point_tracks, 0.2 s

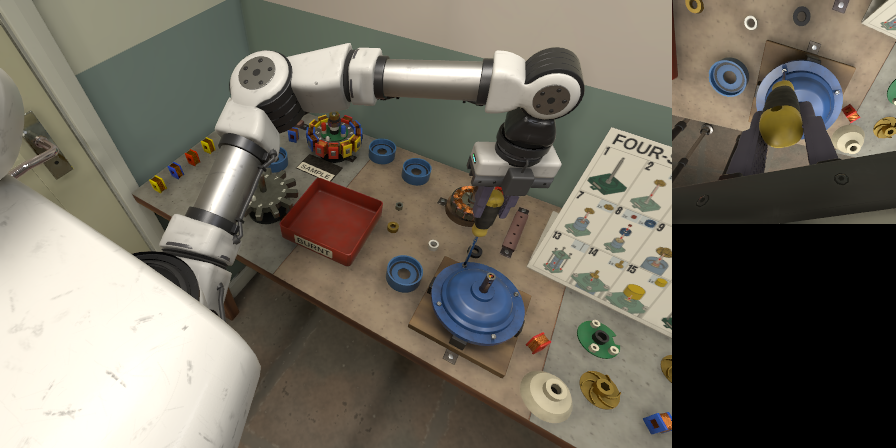R 255 -24 623, 0 63 77, 100 4 -3, 30. Base. Camera 1499, -1 -63 -77
0: (516.7, 151.2, 0.531)
1: (474.5, 207.7, 0.624)
2: (505.2, 208.7, 0.622)
base: (0.000, 0.000, 0.000)

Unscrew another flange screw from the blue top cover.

0: (516.4, 152.8, 0.533)
1: (476.9, 209.4, 0.625)
2: (501.2, 209.3, 0.626)
